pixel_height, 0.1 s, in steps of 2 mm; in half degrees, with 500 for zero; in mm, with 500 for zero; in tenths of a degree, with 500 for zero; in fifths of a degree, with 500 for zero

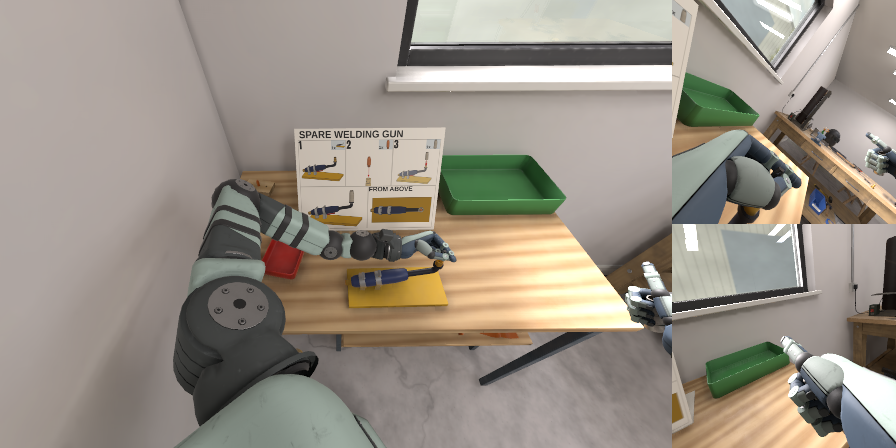R 464 417 210, -46 51 73, 82 -7 57, 0, tips 55 80 67, 19 34 50, 5 31 48, -10 29 45. L 254 481 322, 75 1 -66, -66 1 -75, 0, tips 9 -43 99, 16 -34 102, 5 -39 51, -8 -36 47. Base. Head 52 49. Camera 1488, 0 75 66, 100 0 0

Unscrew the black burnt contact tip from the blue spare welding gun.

R606291535500500500500t499500500i500504498m500505497r500502497 L452257502500474500500t515468473i508531472m500501501r500500500 B500500500
